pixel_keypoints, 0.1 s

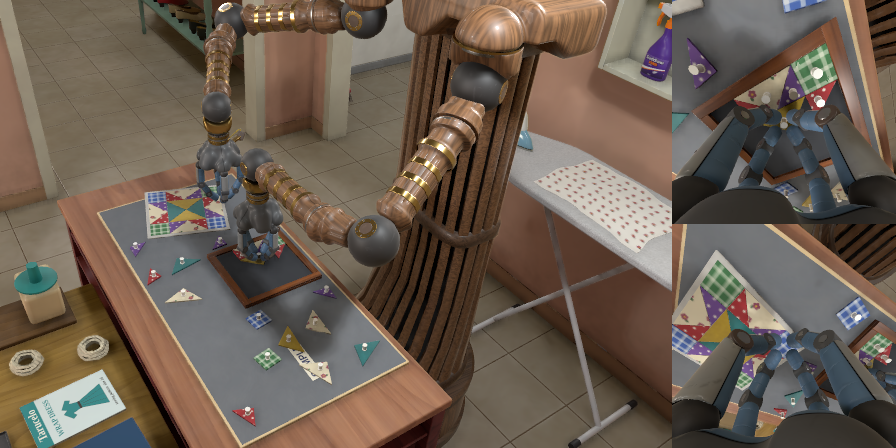R -333 -87 1907, -6 80 60, 32 59 -74, 17, tips 0 -19 179, 19 0 179, 0 18 179, -18 0 179. L -211 76 1783, -6 79 61, 66 -43 62, 18, tips 0 19 179, 18 0 178, 0 -19 179, -19 0 179. Base. Camera 2078, 6 -79 -61

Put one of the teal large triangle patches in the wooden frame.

R384402500385449500387459500t500499500i500500500m500500500r499500500 L422480494427529492419537495t500500500i500500500m500499500r501500500 B500500500
